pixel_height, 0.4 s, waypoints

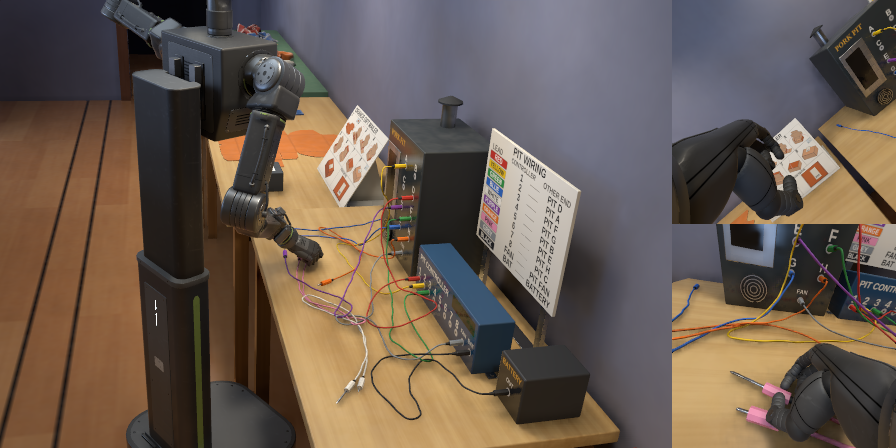R -23 988 1885, 8 86 50, 99 1 -17, 2, tips 17 28 90, 15 48 92, 5 37 56, -8 34 51, -18 33 45. L -217 640 2287, 33 94 7, -92 34 -21, 13, tips 14 -22 90, 14 -58 92, 5 -37 62, -8 -34 55, -18 -33 50. Base. Camera 994, 2 42 91, 100 -5 0

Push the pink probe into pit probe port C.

R309258005499500499498t498505499i501494497m500500498r500500498l500501498 L257101353500500500499t500500500i500501500m500500499r500500500l500500500 B500500500
